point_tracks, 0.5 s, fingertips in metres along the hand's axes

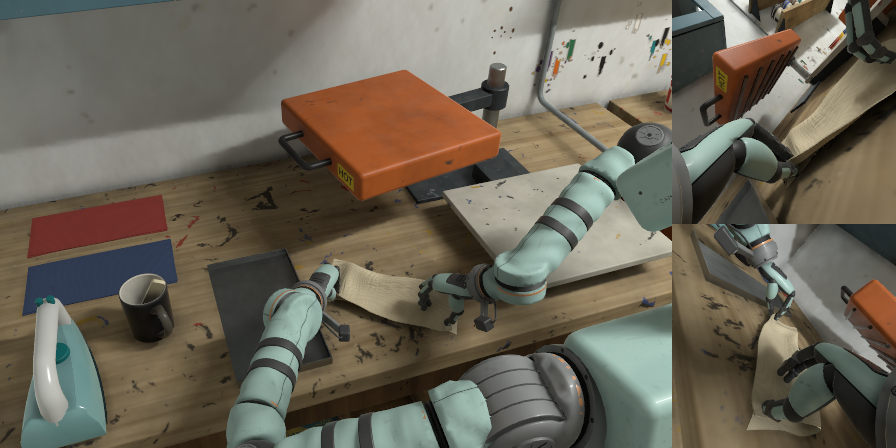R 180 158 1122, -13 70 70, -74 -54 40, 36, tips 13 15 105, 18 64 105, 3 64 105. L -5 126 1168, 15 39 91, -24 90 -35, 0, tips 12 -32 105, 17 -42 105, 4 -41 106. Camera 832, -1 -79 -61
0: (453.8, 267.5, 1.038)
1: (448.8, 320.9, 1.111)
2: (423.7, 302.2, 1.134)
3 thumb: (0.013, 0.015, 0.105)
4 index: (0.018, 0.064, 0.105)
5 middle: (0.003, 0.064, 0.105)
10: (321.4, 270.0, 1.059)
11: (331.2, 296.1, 1.165)
12: (333.8, 286.0, 1.172)
13 thumb: (0.012, -0.032, 0.105)
14 index: (0.017, -0.042, 0.105)
15 middle: (0.004, -0.041, 0.106)

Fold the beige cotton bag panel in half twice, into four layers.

0: (453.8, 267.9, 1.038)
1: (449.2, 321.6, 1.111)
2: (423.3, 302.3, 1.134)
3 thumb: (0.012, 0.014, 0.105)
5 middle: (0.003, 0.064, 0.106)
10: (321.9, 266.7, 1.060)
11: (330.3, 298.0, 1.161)
12: (335.4, 278.4, 1.175)
13 thumb: (0.013, -0.023, 0.104)
14 index: (0.018, -0.058, 0.106)
15 middle: (0.004, -0.055, 0.105)
